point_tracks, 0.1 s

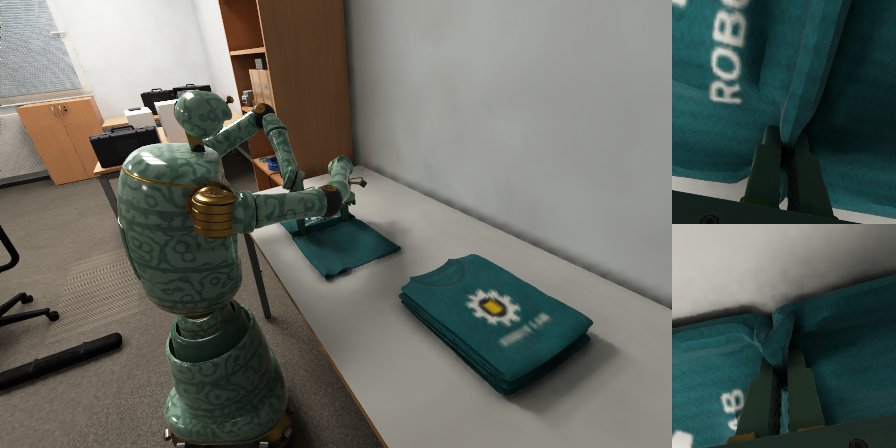R 35 -23 1307, 9 88 47, 47 38 -80, 7. L -127 30 1238, 10 87 48, 47 38 -80, 7. Base. Camera 623, -9 -87 -48
0: (341.5, 189.2, 1.251)
1: (342.2, 215.9, 1.318)
2: (345.5, 218.4, 1.296)
10: (296.4, 202.3, 1.181)
11: (302.8, 232.5, 1.227)
12: (300.0, 229.6, 1.248)
base: (0.000, 0.000, 0.000)

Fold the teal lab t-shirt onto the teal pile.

0: (341.4, 187.8, 1.251)
1: (341.8, 214.6, 1.318)
2: (345.0, 216.9, 1.299)
10: (296.0, 200.2, 1.181)
11: (301.9, 230.4, 1.228)
12: (299.3, 227.8, 1.248)
